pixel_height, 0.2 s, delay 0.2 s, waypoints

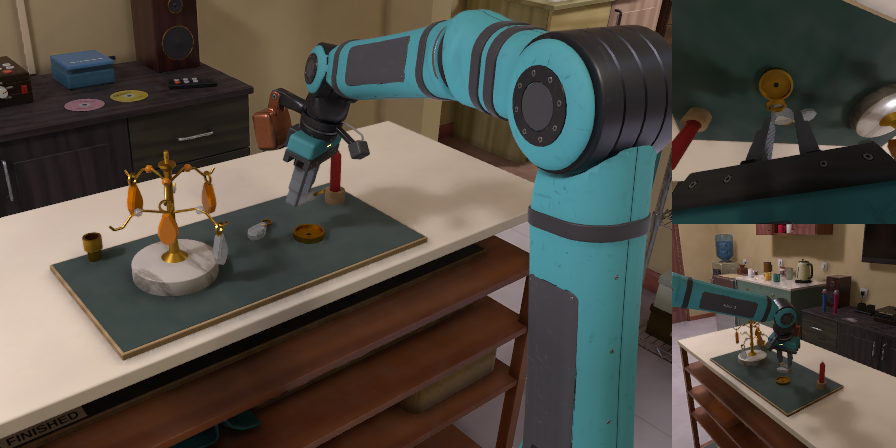R -48 528 1107, -26 96 5, -43 -7 -90, 28. Camera 615, 1 47 88, 100 -3 0

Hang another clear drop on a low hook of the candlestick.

R253187094487536481497
